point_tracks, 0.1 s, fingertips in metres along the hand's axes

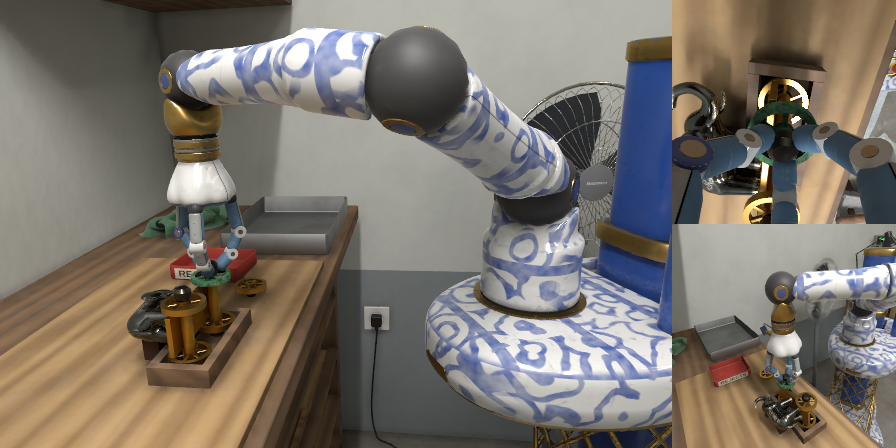R -180 55 726, 4 96 28, 86 11 -50, 15, tips 0 -16 146, 13 8 146, -13 8 146. Base. Camera 378, -3 -96 -28
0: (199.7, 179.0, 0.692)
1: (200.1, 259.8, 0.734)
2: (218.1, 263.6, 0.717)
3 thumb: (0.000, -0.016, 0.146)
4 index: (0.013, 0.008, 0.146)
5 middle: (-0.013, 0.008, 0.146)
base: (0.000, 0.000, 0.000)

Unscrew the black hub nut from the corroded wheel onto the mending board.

0: (199.6, 177.9, 0.692)
1: (203.5, 259.7, 0.730)
2: (214.2, 261.7, 0.720)
3 thumb: (0.000, 0.000, 0.138)
4 index: (-0.005, -0.004, 0.135)
5 middle: (0.005, -0.004, 0.134)
